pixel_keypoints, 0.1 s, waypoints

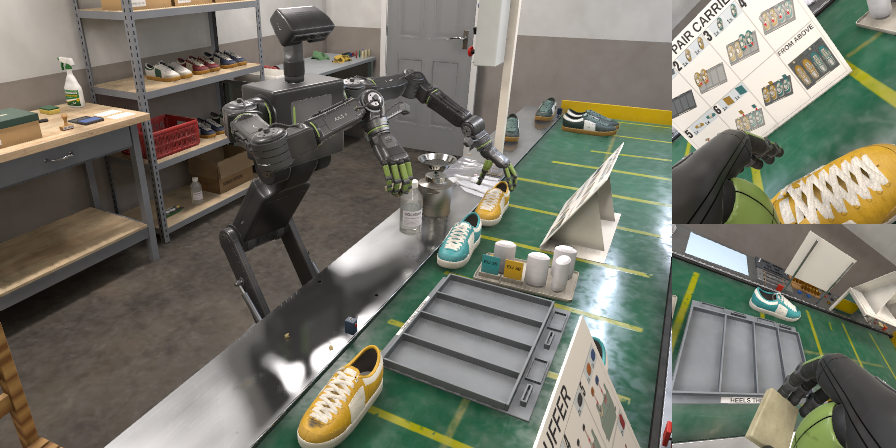R 160 -101 1434, 7 88 46, 48 38 -79, 49, tips 15 15 124, 21 79 125, 4 80 125, -13 73 122, -27 76 109. L 569 -140 1957, 2 90 43, -86 -21 47, 96, tips 15 12 123, 21 -105 124, 4 -106 126, -12 -107 122, -28 -104 102. Base. Camera 837, -1 -90 -43

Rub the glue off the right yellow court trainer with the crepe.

R559376500554436496565447504t501524495i500486498m499489497r500499500l500500500 L660406508640449508672458508t499500500i500500500m500500500r500500500l501501501 B500500500
